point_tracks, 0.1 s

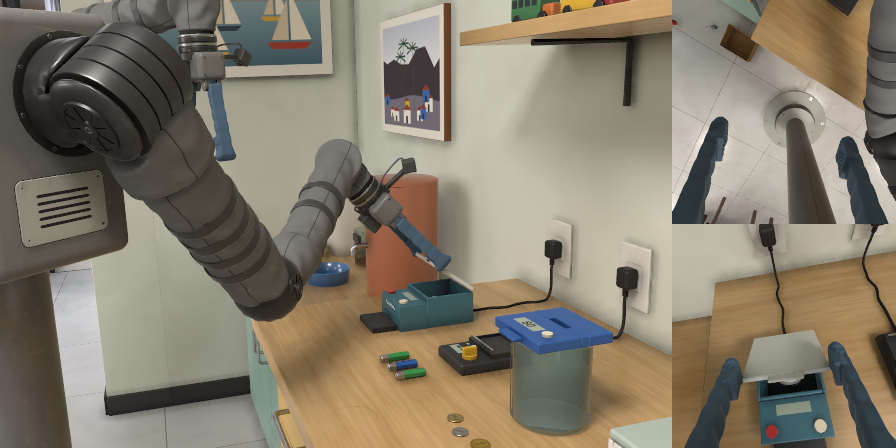R 177 57 1275, 69 64 32, 27 19 -94, 100. L -221 -124 1134, 4 98 21, 60 14 -79, 124. Camera 457, -4 -98 -21
0: (385.6, 212.1, 1.236)
1: (415.4, 245.9, 1.331)
2: (440.6, 260.2, 1.218)
10: (199.6, 78.3, 1.109)
11: (225.3, 152.9, 1.077)
12: (187.2, 148.0, 1.190)

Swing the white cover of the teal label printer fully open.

0: (397.7, 199.4, 1.237)
1: (427.0, 233.9, 1.331)
2: (452.5, 247.0, 1.221)
